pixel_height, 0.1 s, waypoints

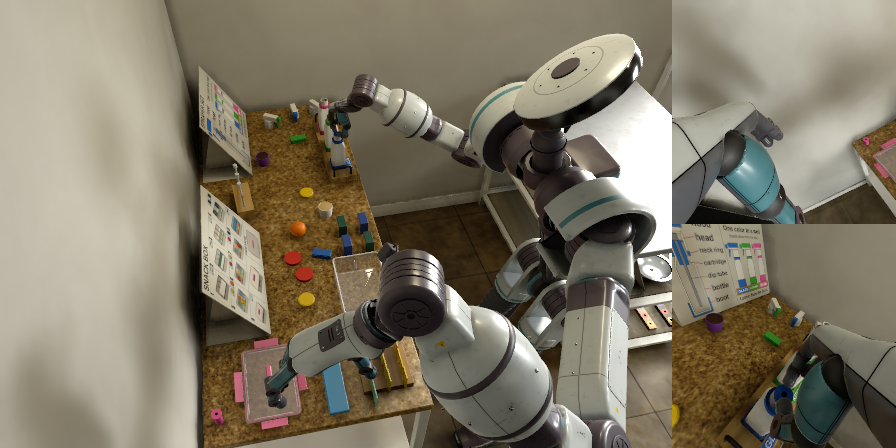R -27 1220 1597, -9 99 -13, -46 7 88, 9, tips 24 36 134, 27 75 136, 9 56 79. L -39 765 386, 0 100 0, 98 0 21, 119, tips 21 14 152, 30 -130 154, 6 -130 154. Base. Camera 1398, -2 73 68, 100 3 0

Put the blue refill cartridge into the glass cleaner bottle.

R337133178501500501502t500499500i500502500m500500500 L324379633500500500500 B500500500
